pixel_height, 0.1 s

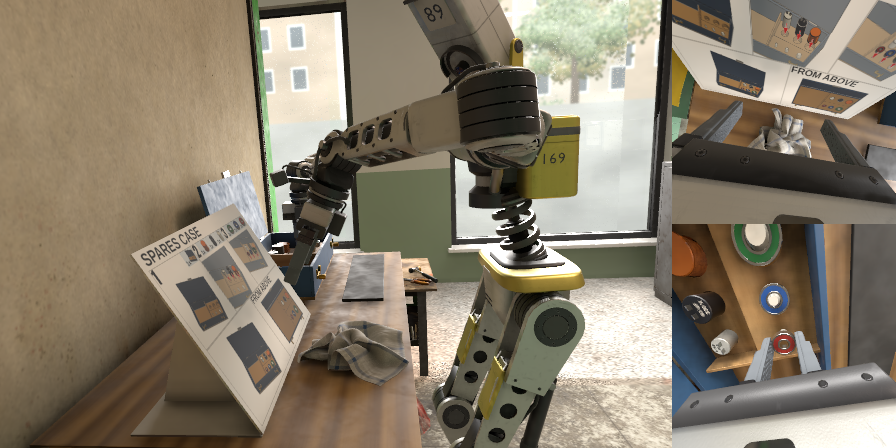R -110 313 1326, 0 100 0, 99 0 -10, 31. L -78 223 775, -42 91 4, 11 0 99, 110. Base. Camera 403, -1 19 98, 100 6 0

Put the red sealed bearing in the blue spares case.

R304242089500500500490 L298265181 B500500500
